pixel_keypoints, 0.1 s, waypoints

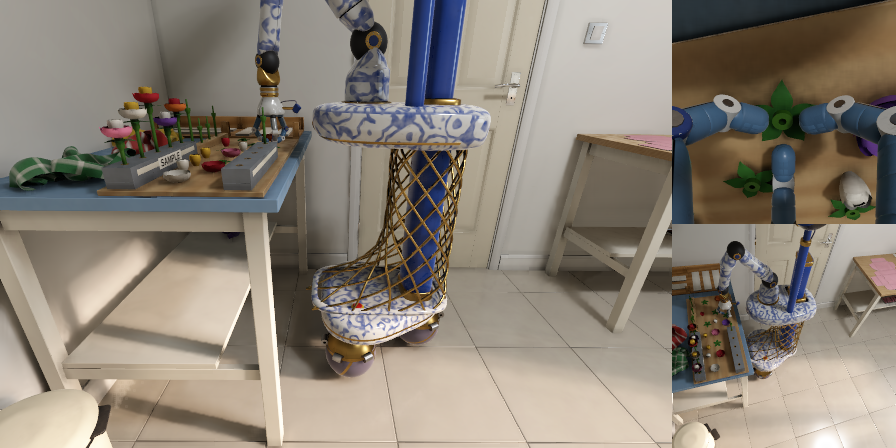R -215 -274 1119, -1 92 39, -64 29 -71, 26, tips 0 -21 133, 18 10 133, -19 10 132. Base. Camera 1015, 1 -92 -39

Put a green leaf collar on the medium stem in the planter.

R435328503442382507430385500t500500499i501500499m500500500 B500500500
